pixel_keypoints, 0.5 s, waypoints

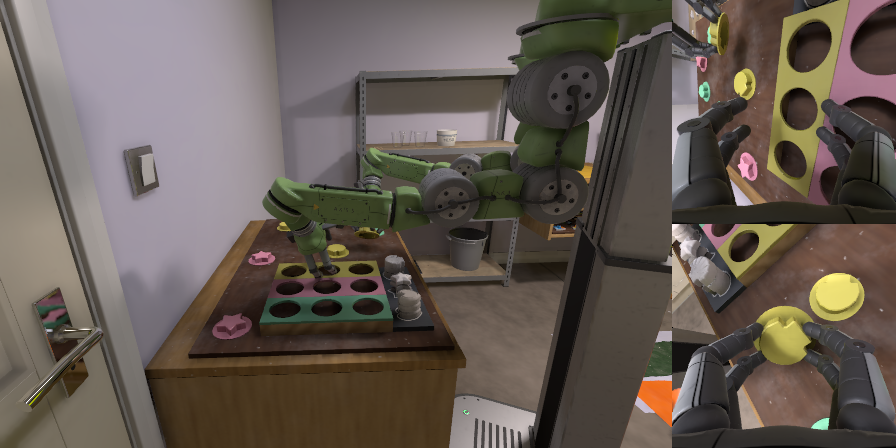R 103 19 1096, -12 94 -32, -79 10 60, 42, tips 19 -30 146, 18 29 146, -18 31 146, -18 -29 146. L -31 79 874, 26 50 82, 13 83 -55, 82, tips 19 49 147, 18 -49 147, -18 -49 147, -18 49 147. Base. Camera 456, -3 -95 -33

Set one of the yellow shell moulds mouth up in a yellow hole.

R523457512520485472508491463t500508498i500490498m500487497r500512497 L474505579497533610488476558t500500500i500500500m500500500r500500500 B500500500
